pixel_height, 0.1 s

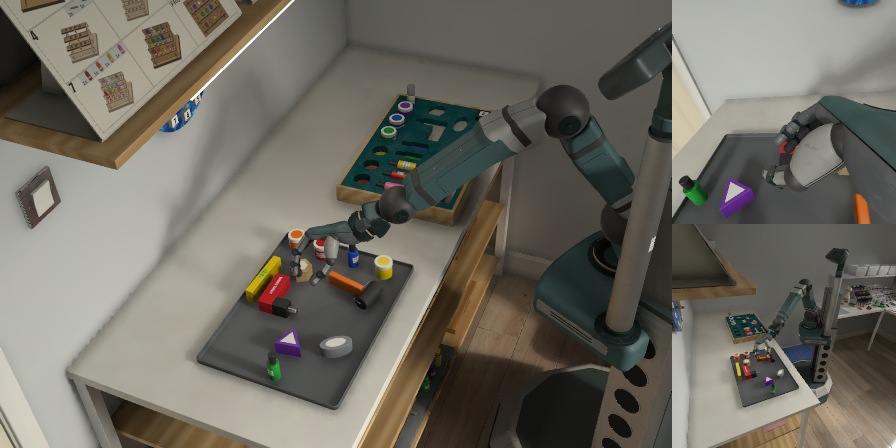R -130 1204 1217, -46 68 -57, -78 -1 62, 30, tips 15 25 124, 22 69 125, 4 70 125. Base. Camera 1338, -4 66 75, 100 6 0

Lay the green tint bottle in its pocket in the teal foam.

R292293136496493511501t500500500i500500500m500500500 B500500500
